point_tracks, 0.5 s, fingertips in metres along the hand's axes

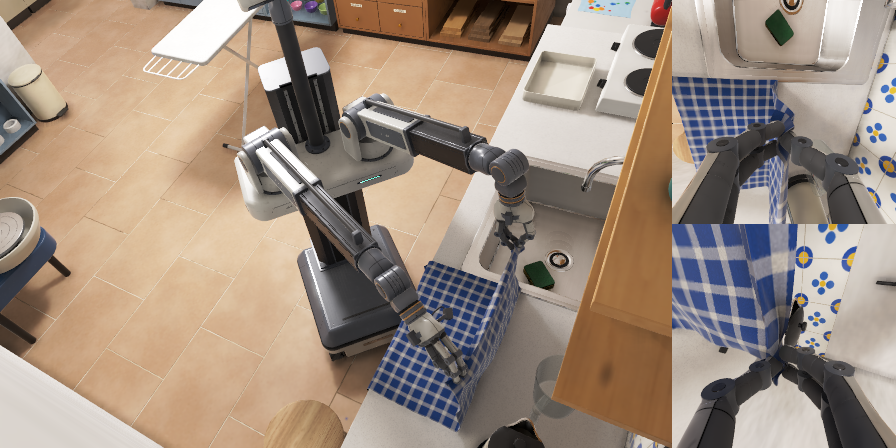R 268 333 1169, 56 80 -22, 24 -41 -88, 0, tips 0 -10 145, 12 3 146, -12 4 148. L 459 46 1339, 29 71 64, 82 16 -55, 0, tips 0 4 145, 12 -7 146, -12 -9 147. Camera 2336, -17 -60 -78
0: (423.4, 327.5, 1.194)
1: (453.7, 373.8, 1.177)
2: (457.7, 372.4, 1.160)
3 thumb: (0.000, -0.010, 0.145)
4 index: (0.012, 0.003, 0.146)
5 middle: (-0.012, 0.004, 0.148)
10: (512.2, 206.7, 1.263)
11: (519.8, 242.0, 1.334)
12: (511.8, 240.6, 1.345)
13 thumb: (0.000, 0.004, 0.145)
14 index: (0.012, -0.007, 0.146)
15 middle: (-0.012, -0.009, 0.147)

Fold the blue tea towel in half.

0: (415.6, 334.3, 1.235)
1: (440.2, 378.2, 1.242)
2: (445.3, 378.0, 1.224)
3 thumb: (0.000, 0.020, 0.126)
4 index: (0.012, -0.019, 0.134)
5 middle: (-0.012, -0.021, 0.132)
10: (501.2, 223.1, 1.318)
11: (504.1, 252.8, 1.402)
12: (496.7, 250.8, 1.411)
13 thumb: (0.000, -0.025, 0.126)
14 index: (0.012, 0.014, 0.134)
15 middle: (-0.012, 0.014, 0.134)
